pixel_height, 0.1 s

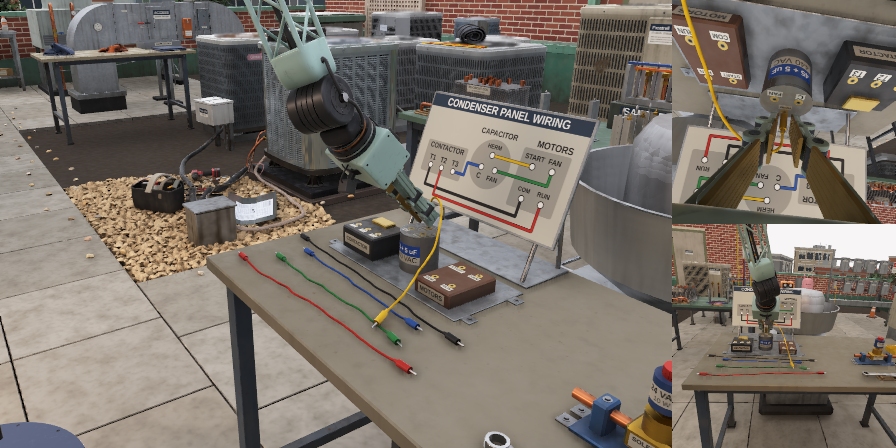R 172 413 1116, 59 71 39, -56 0 83, 19. Base. Camera 535, 0 36 93, 100 1 0

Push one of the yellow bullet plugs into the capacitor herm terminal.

R422211122500500500483 B500500500
